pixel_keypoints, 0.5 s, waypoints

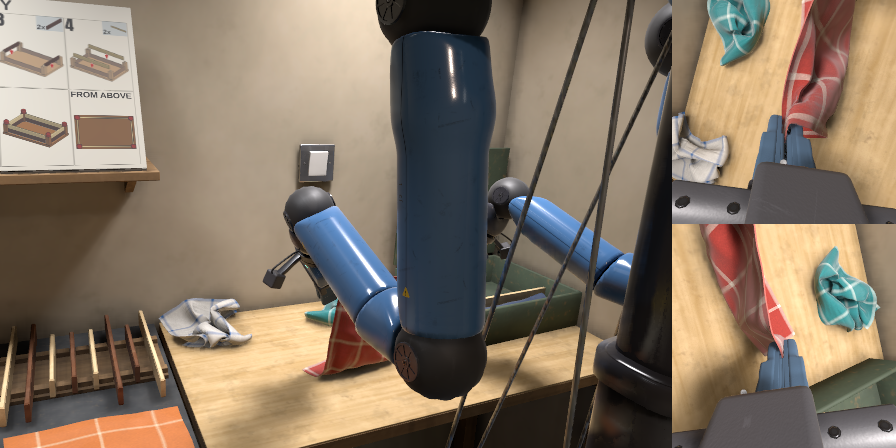R 182 109 1117, -59 69 42, -30 -66 69, 2. L -17 125 1016, 10 64 76, 47 64 -60, 6. Base. Camera 549, 5 -96 -26

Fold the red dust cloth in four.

R646563474605631477601621474 L492595470502659474497645471 B500500500
